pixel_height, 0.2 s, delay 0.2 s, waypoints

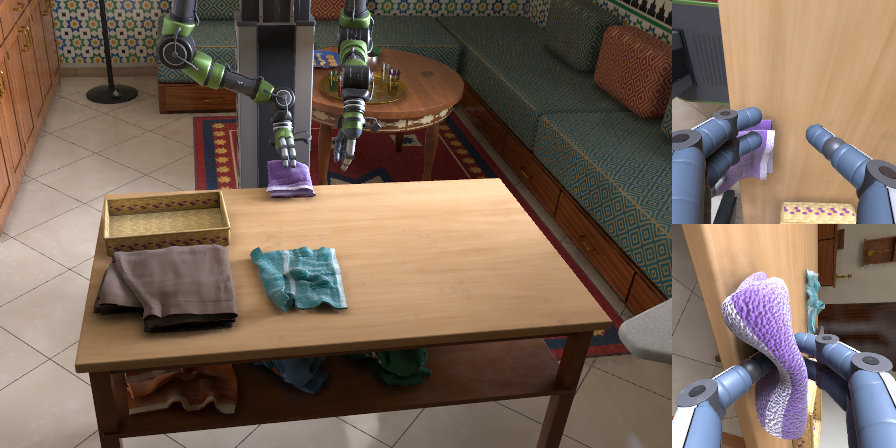R -89 981 1927, 18 31 -93, 6 -95 -31, 11, tips 0 -13 144, 12 15 146, -12 15 146. L 66 915 1852, -17 99 -3, 18 0 -98, 36, tips 0 27 145, 12 -27 146, -12 -26 146. Base. Camera 1036, 3 52 85, 100 -5 0

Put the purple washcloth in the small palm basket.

R284153104506509501497t500501500i500498499m500498499 L342160122500500500501t500500500i500500500m500499500 B500500500
